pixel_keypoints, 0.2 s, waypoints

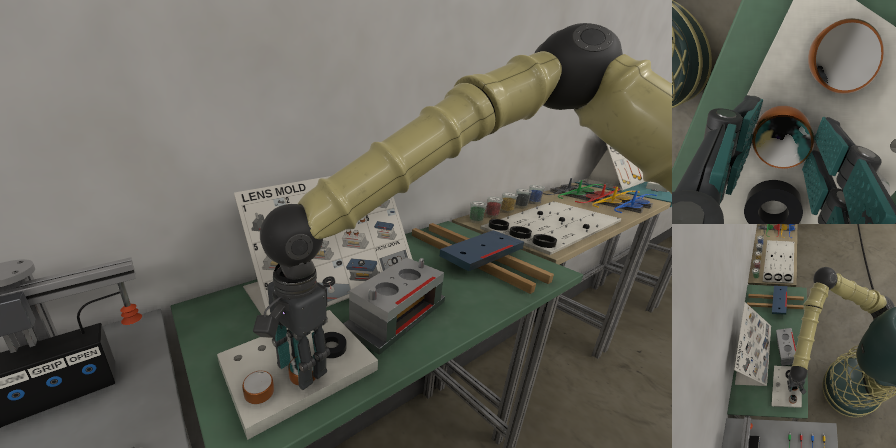R -57 228 548, 2 92 39, -69 -27 67, 47. Camera 475, -2 -92 -38

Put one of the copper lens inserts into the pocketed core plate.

R463591493478697500458671486
